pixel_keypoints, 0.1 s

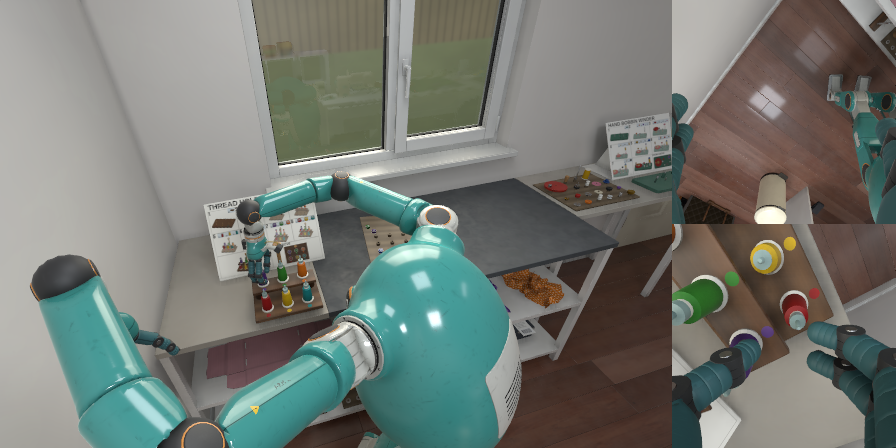R -232 162 1087, 5 83 55, -20 55 -81, 32, tips 0 -25 145, 12 24 146, -12 24 146. L -353 272 592, 6 83 56, 60 -48 65, 126, tips 0 75 145, 12 -74 147, -12 -74 147. Base. Camera 892, -6 -83 -56

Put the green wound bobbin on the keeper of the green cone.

R430503506439540509431558503t500500500i500500500m500500500 L269664501 B500500500
